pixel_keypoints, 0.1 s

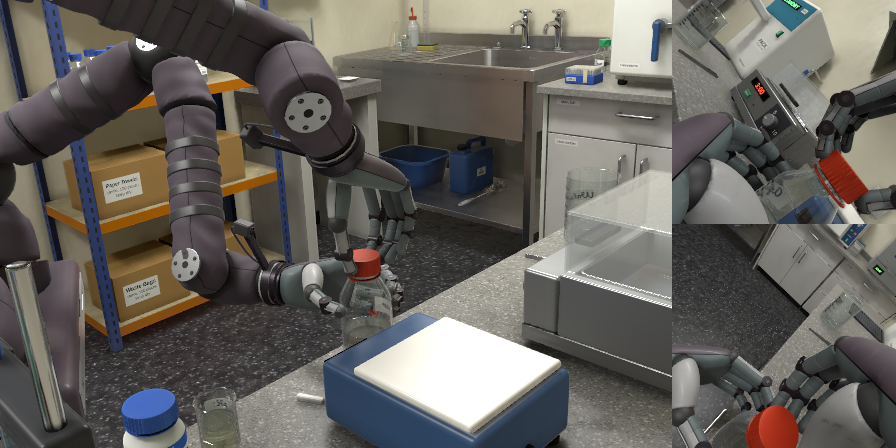R 32 42 871, 6 94 34, 60 -31 74, 33, tips 15 18 139, 21 67 140, 3 66 140, -13 63 136, -27 66 121. L 35 96 897, 46 27 -85, -88 25 -40, 55, tips 15 -7 140, 21 -77 141, 4 -77 141, -13 -77 136, -27 -72 121. Camera 470, -7 -94 -34

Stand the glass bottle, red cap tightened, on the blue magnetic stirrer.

R520407500513556510537542489t504536489i499476492m501485496r500496500l500496500 L484570502505628506546607499t492460490i499526493m500515496r500506499l500501500
